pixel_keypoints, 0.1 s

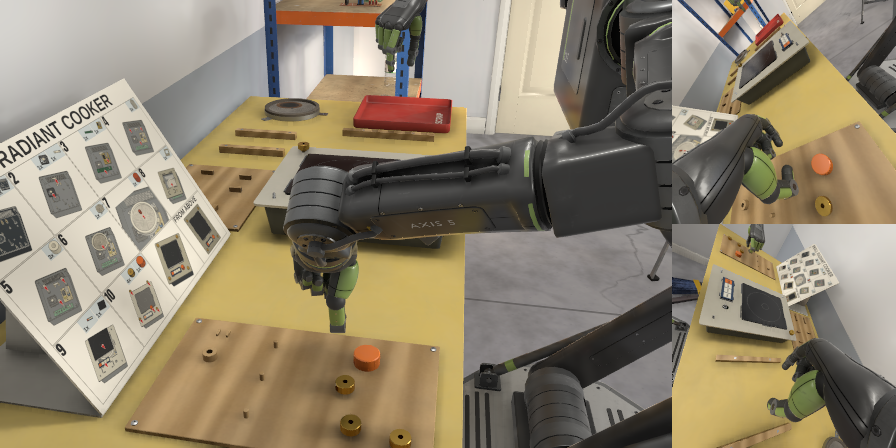R 136 -338 1277, 0 88 48, -68 35 -64, 32, tips 15 14 125, 15 79 126, 6 44 75, -10 40 67, -22 39 60. L 3 109 741, -1 88 47, -1 47 -88, 18, tips 17 -24 106, 17 -70 108, 6 -43 74, -10 -40 66, -21 -39 59. Base. Camera 506, 0 -88 -47

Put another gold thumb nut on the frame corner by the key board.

R567169500570255498557262501t501500500m500500500r500500500l500500500 L509544431505694438509666434i500500500m500500500r500500500l500500500 B500500500
